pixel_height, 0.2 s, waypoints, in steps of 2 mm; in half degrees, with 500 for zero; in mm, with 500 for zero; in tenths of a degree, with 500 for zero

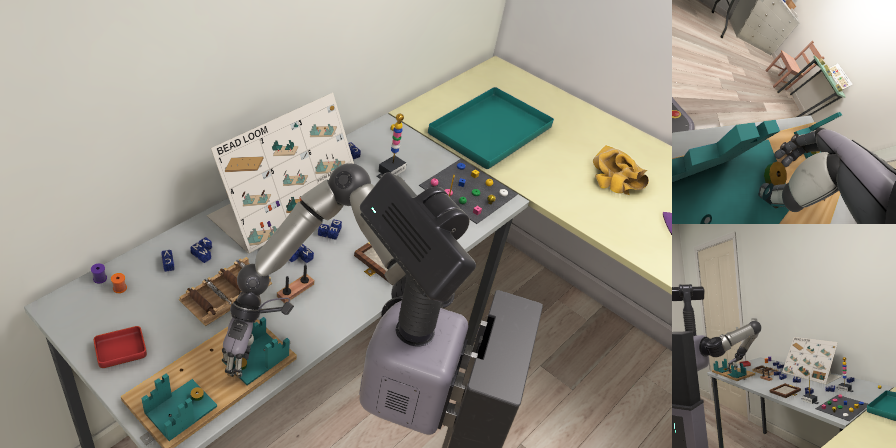R -123 1372 995, 0 100 0, -35 0 -94, 33, tips 13 16 105, 20 62 106, 5 62 105, -8 34 55. Base. Camera 2210, 4 68 73, 100 -7 0

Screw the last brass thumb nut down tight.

R240362419500427500501t500500500i500500500m500500500r500500500 B500500500
